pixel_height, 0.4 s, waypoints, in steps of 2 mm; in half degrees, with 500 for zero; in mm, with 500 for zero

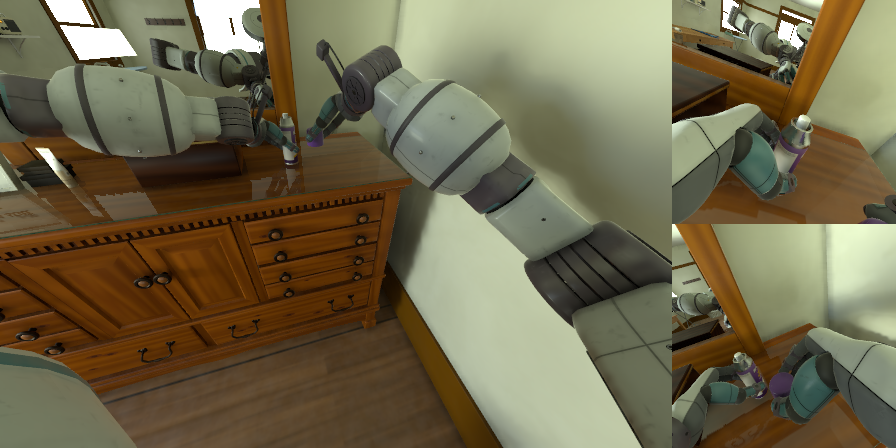R -54 197 646, -66 71 25, 36 1 93, 39, tips 21 27 153, 29 86 155, 5 86 154. L -154 263 730, 60 64 47, 61 1 -79, 40, tips 22 -27 153, 29 -87 154, 5 -88 154. Camera 1255, 0 63 78, 100 0 0

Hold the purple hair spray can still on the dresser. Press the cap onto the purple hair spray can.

R301098567501477501486t503530492i500480495m500490497 L288144496500500500485t502470492i500519495m500511497
